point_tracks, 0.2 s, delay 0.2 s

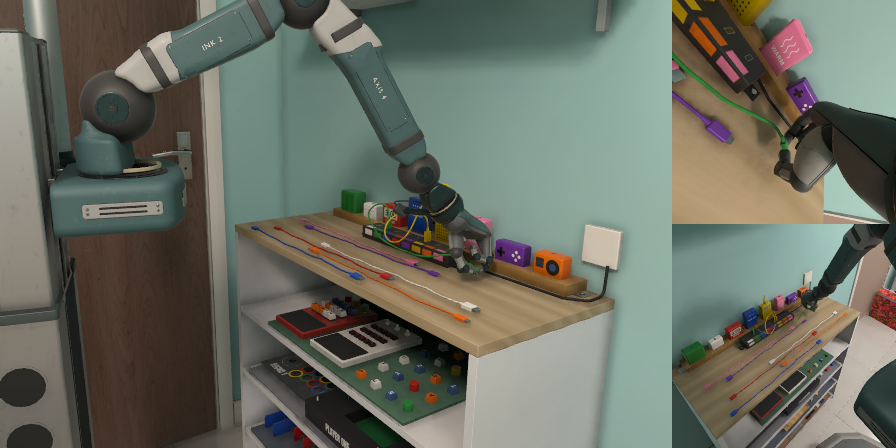R 267 100 1104, 13 99 1, 87 -12 48, 0, tips 14 37 105, 19 56 108, 6 45 63. Base. Camera 376, 1 -97 -24
0: (466.5, 213.2, 1.104)
1: (470.7, 276.3, 1.099)
2: (478.6, 274.6, 1.109)
3: (0.014, 0.037, 0.105)
4: (0.019, 0.056, 0.108)
5: (0.006, 0.045, 0.063)
base: (0.000, 0.000, 0.000)

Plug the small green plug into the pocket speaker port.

0: (465.8, 221.2, 1.108)
1: (470.6, 284.0, 1.103)
2: (478.4, 282.2, 1.113)
3: (0.021, 0.062, 0.088)
4: (0.024, 0.032, 0.090)
